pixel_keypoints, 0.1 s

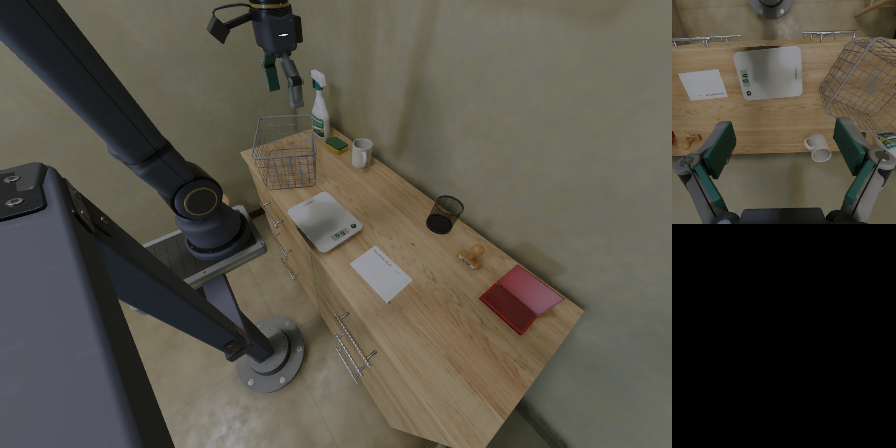R -107 -264 472, 0 64 77, -57 -64 52, 96. Camera 582, 0 -64 -77

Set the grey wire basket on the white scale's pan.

R439205534460323553442305504
